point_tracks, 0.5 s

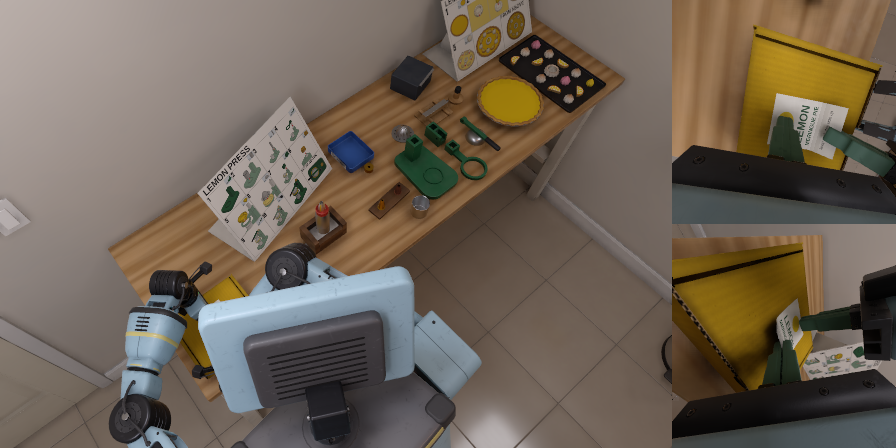R -306 285 1390, -35 -37 86, -38 -78 -50, 0. L -351 234 1417, 23 43 87, 62 63 -47, 0. Base. Camera 1451, -1 -49 -87
0: (229.5, 355.3, 1.287)
1: (223.3, 331.5, 1.395)
2: (219.7, 326.4, 1.385)
10: (186.0, 294.9, 1.312)
11: (208.9, 310.8, 1.412)
12: (205.2, 305.7, 1.422)
base: (0.000, 0.000, 0.000)

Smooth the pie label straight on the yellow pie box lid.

0: (229.9, 356.1, 1.289)
1: (223.6, 332.3, 1.397)
2: (220.0, 327.2, 1.387)
10: (189.0, 297.4, 1.328)
11: (211.5, 313.0, 1.428)
12: (207.8, 307.9, 1.437)
